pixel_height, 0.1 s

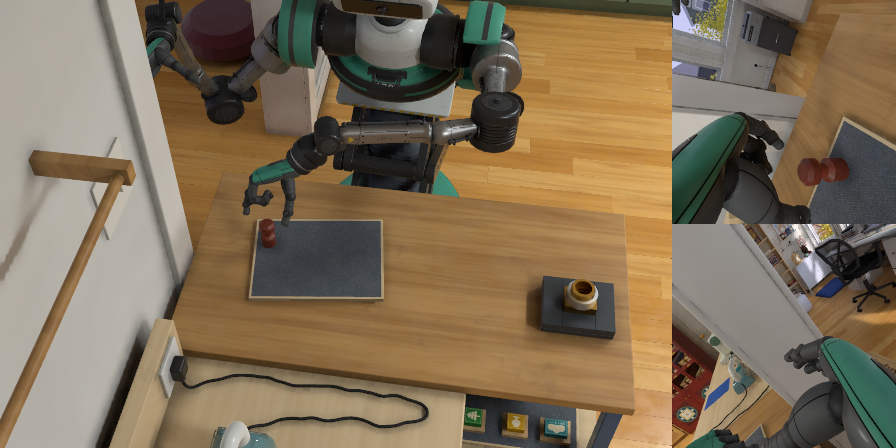R -362 1168 1367, 60 25 -76, -78 -3 -63, 96, tips 15 -12 123, 21 106 124, 4 106 125, -13 107 122, -28 104 102. L -174 1336 1179, -18 86 -48, 93 0 -36, 46, tips 15 -6 125, 15 -91 125, 6 -44 75, -10 -40 66, -21 -39 60. Base. Camera 1434, -2 76 65, 100 3 0

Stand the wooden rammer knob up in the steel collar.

R171090266 L266220079500500500485t500491500i500512500m500500500r500500499l500500500 B500500500
